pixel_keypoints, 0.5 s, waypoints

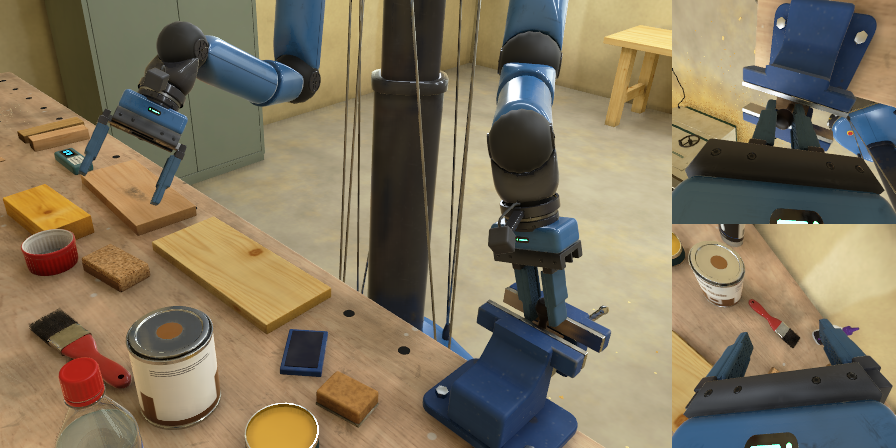R -304 -60 887, -33 92 -22, -85 -39 -35, 94. L 267 112 796, 22 94 27, -64 -7 77, 24. Camera 633, 0 -86 -50

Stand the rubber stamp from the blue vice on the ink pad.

R320325500 L696403452695544448719550453
